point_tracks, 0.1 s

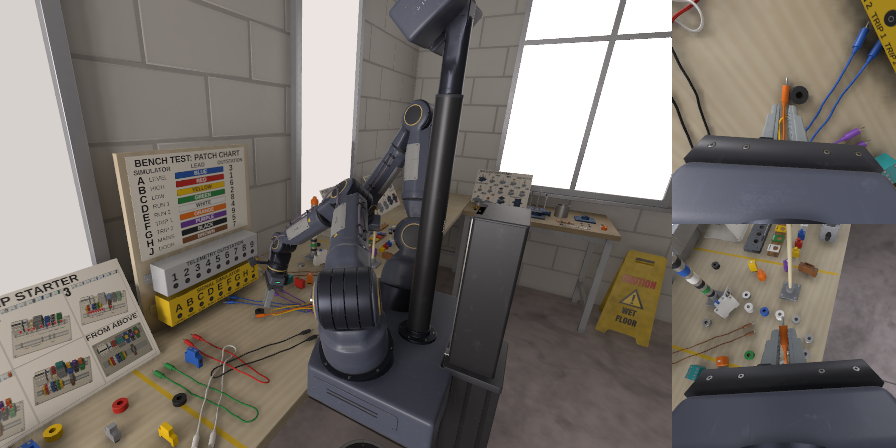R 115 40 1285, 9 50 86, 98 10 -16, 11. L -236 268 1126, -29 93 23, -30 -32 90, 12. Base. Camera 679, 4 -95 -32
0: (363.9, 217.5, 1.182)
1: (360.4, 232.9, 1.288)
2: (368.4, 233.7, 1.282)
10: (275.1, 269.7, 1.099)
11: (265.8, 298.7, 1.141)
12: (266.8, 303.6, 1.112)
base: (0.000, 0.000, 0.000)

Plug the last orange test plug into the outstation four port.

0: (363.9, 217.5, 1.181)
1: (361.8, 233.0, 1.287)
2: (366.9, 233.5, 1.283)
10: (274.1, 274.2, 1.103)
11: (267.2, 303.2, 1.147)
12: (268.2, 307.8, 1.121)
